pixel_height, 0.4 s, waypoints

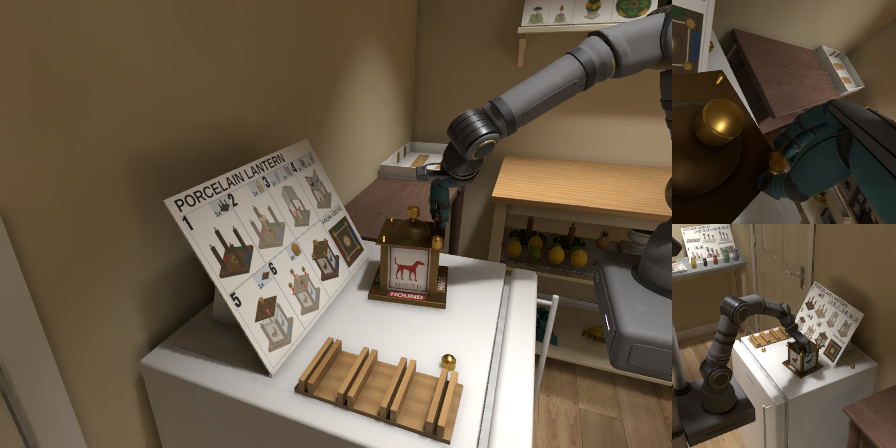R 197 328 769, 0 100 0, -3 0 100, 29, tips 13 19 104, 18 60 105, 3 60 105. Base. Camera 459, -1 40 92, 100 3 0

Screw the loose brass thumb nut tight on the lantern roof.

R438216135500453500499t500500500i500499500m500500500 B500500500
